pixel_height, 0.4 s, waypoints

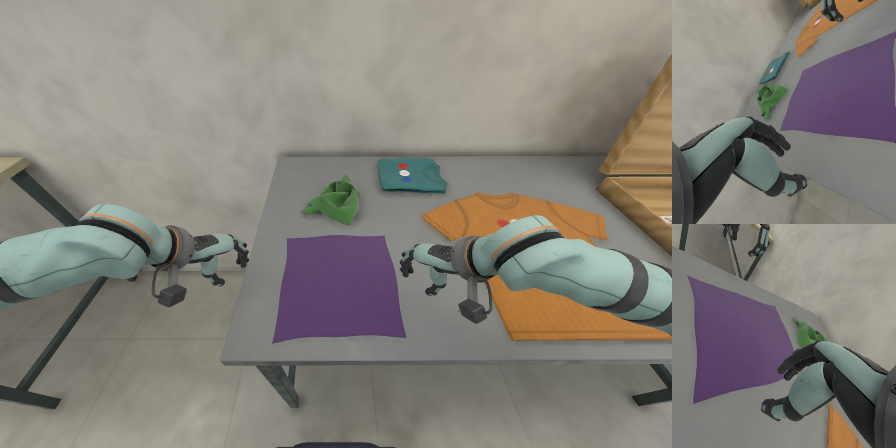R 154 410 244, 0 100 0, -61 0 80, 38, tips 13 14 104, 18 65 105, 4 65 105. L -199 405 262, 0 100 0, -55 0 -83, 37, tips 13 -15 105, 17 -64 105, 4 -65 105. Base. Head 0 35. Camera 507, 0 72 69, 100 0 0

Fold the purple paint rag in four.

R397315048500482500501t500500500i500499500m500500500 L279320048499518500499t500500500i500500500m500501500 B500500500 E501500
